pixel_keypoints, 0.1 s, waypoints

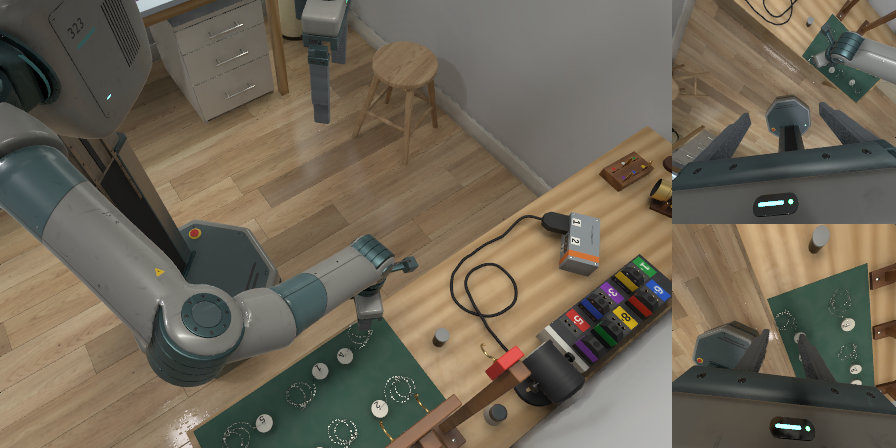R 57 195 1032, 0 51 86, 13 85 -51, 54. L -8 -226 756, 1 52 86, -19 84 -51, 128. Camera 1849, -1 -52 -86

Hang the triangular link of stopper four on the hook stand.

R543612541537627530540655545 L493192500485340500502246500
